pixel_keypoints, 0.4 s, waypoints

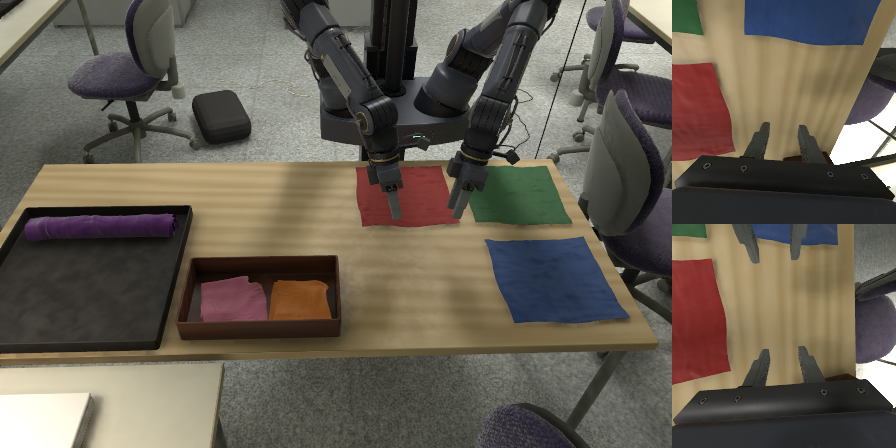R 135 -34 1197, 22 86 46, 4 46 -89, 40. L 273 -35 1202, -22 86 45, 3 47 -88, 40. Base. Camera 927, 1 -74 -67

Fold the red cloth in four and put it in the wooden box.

R535372597536425601537444609 L625371597616443610611425602 B500500500
